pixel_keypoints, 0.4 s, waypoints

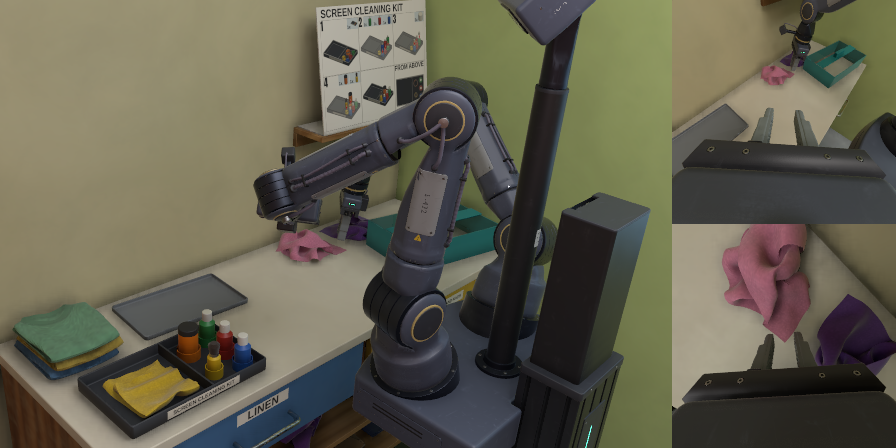R 15 22 1888, -23 89 40, -1 -41 91, 28. L -76 -17 1416, 9 14 99, 99 12 -11, 30. Base. Camera 854, 7 -91 -41

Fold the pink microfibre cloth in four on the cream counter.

R510468508500536508500524508 L451471500 B500500500
